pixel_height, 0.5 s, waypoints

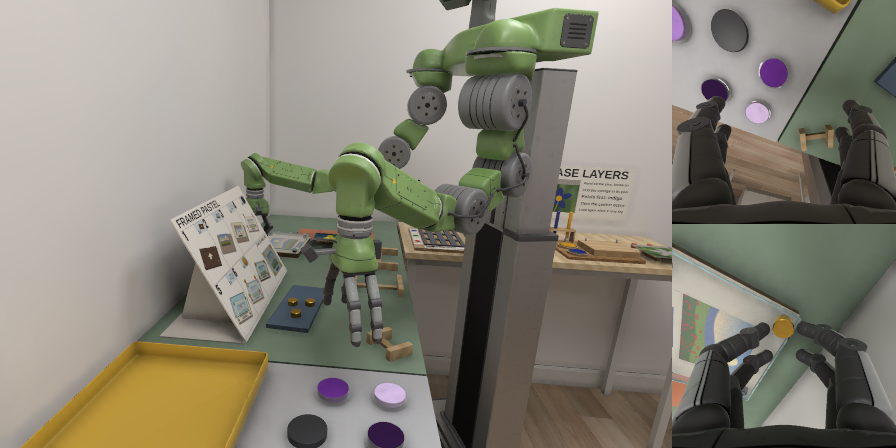R -269 427 1384, -2 100 7, -93 0 -36, 29, tips 18 -23 147, 18 22 146, -18 22 146, -18 -22 146. L 38 339 657, 0 100 0, -32 0 95, 126, tips 18 74 147, 18 -74 147, -18 -74 147, -18 74 147. Base. Camera 478, 1 26 97, 100 -4 0

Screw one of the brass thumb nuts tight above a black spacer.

R250238050499373500499t500500499i500500500m500500500r500500499 B500500500
